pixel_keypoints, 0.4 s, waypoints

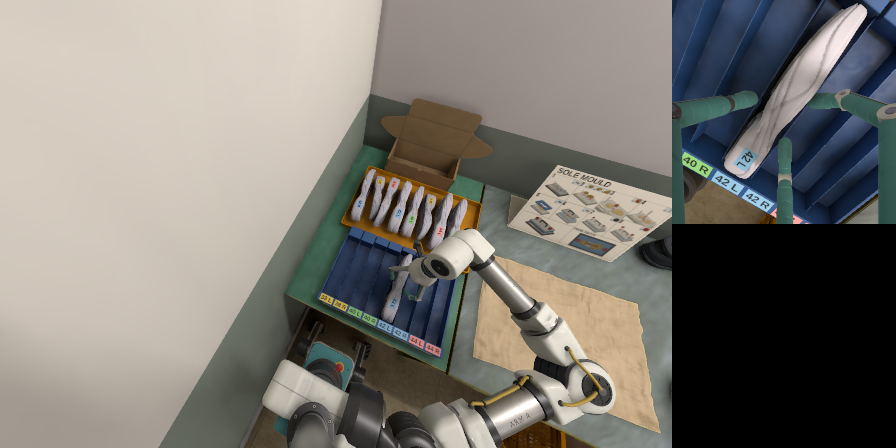R 238 206 797, -11 42 90, 93 37 -6, 56, tips 0 -37 199, 28 18 199, -28 17 199. Base. Camera 905, -1 -44 -90

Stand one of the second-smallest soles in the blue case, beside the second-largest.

R594552454565560459588574459t500501500i501500500m498500500 B500501500
